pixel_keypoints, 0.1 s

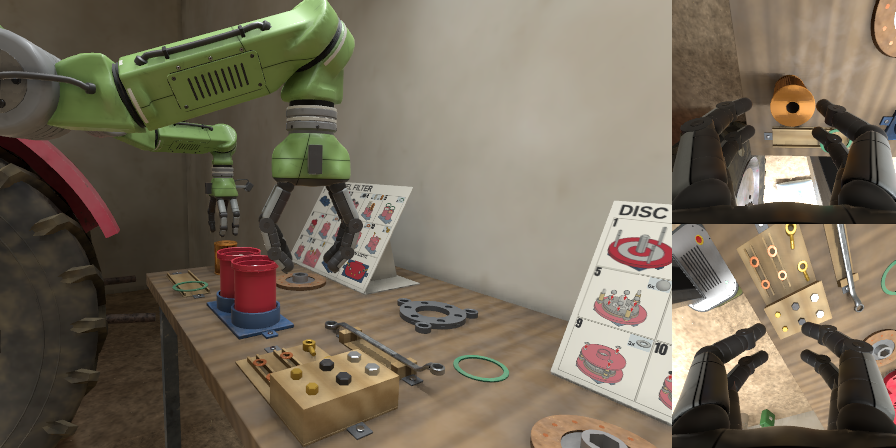R -33 41 492, -3 99 14, 99 0 16, 39, tips 18 -27 147, 18 27 146, -18 28 146, -18 -28 146. L -326 15 1158, -2 99 13, 55 12 -83, 71, tips 19 43 147, 18 -44 147, -18 -44 147, -18 44 147. Base. Camera 1109, 2 -99 -14

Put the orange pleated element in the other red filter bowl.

R474402498447549498498548499t500500500i500500500m500500500r500499500 L387445498394510496383503502i500500500m500500500r500500500 B500500500
